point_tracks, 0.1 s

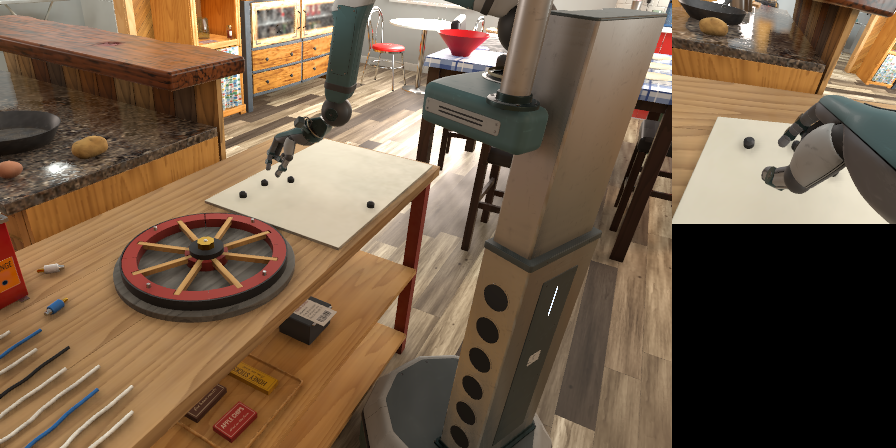R -166 -147 1308, -43 88 18, -60 -43 68, 19, tips 15 23 124, 15 70 125, 7 44 74. Base. Camera 617, 5 -87 -49
0: (291.6, 126.8, 1.287)
1: (276.6, 170.6, 1.294)
2: (269.1, 165.4, 1.321)
3: (0.015, 0.023, 0.124)
4: (0.015, 0.070, 0.125)
5: (0.007, 0.044, 0.074)
base: (0.000, 0.000, 0.000)

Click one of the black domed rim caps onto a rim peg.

0: (304.6, 122.2, 1.338)
1: (285.9, 162.6, 1.347)
2: (280.5, 157.4, 1.376)
